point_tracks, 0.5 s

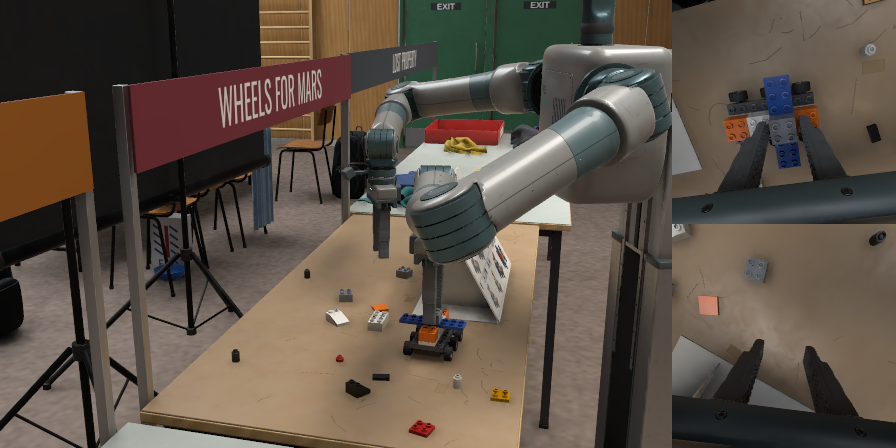R 109 62 1793, 1 97 25, -15 -25 96, 51. L 189 175 1448, 1 97 26, -35 24 -90, 41. Base. Camera 623, -1 -97 -26
0: (380.3, 200.5, 1.762)
1: (383.2, 253.0, 1.759)
2: (376.9, 244.6, 1.827)
10: (432.7, 253.9, 1.417)
11: (427.8, 318.1, 1.420)
12: (435.0, 307.0, 1.476)
base: (0.000, 0.000, 0.000)

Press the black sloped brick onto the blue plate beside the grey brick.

0: (380.6, 200.3, 1.762)
1: (383.4, 252.7, 1.759)
2: (377.2, 244.4, 1.827)
10: (429.5, 231.3, 1.395)
11: (425.6, 296.7, 1.396)
12: (430.0, 286.1, 1.454)
